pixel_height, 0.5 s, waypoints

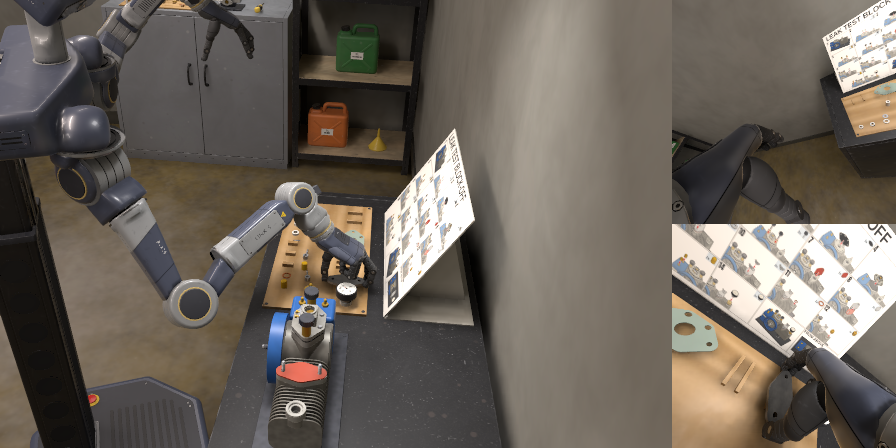R 58 868 1113, 0 100 0, 100 0 -10, 77, tips 15 1 125, 24 92 126, 6 93 125, -10 40 60, -21 40 54. L -259 528 1594, 0 100 0, -95 0 -32, 96, tips 15 12 123, 21 -106 124, 4 -106 125, -13 -107 122, -28 -104 102. Base. Camera 887, 2 55 84, 100 -4 0

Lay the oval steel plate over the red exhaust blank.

R345265056500502500485t500513500i499493501m500495500r500501498l500500498 L227054359500500500500 B500500499
